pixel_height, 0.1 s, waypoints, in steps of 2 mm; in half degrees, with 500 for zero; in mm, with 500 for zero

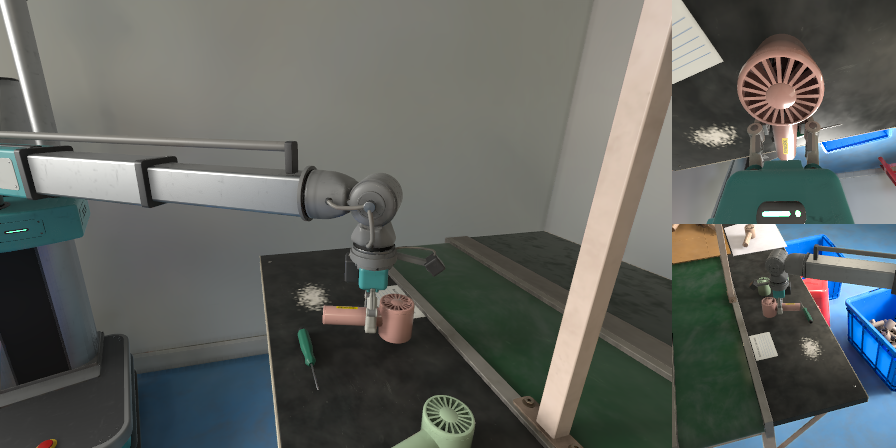R 58 306 457, 0 100 0, -4 0 -100, 28. Camera 1112, 0 31 95, 100 -1 0

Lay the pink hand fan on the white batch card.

R374310403499518499496
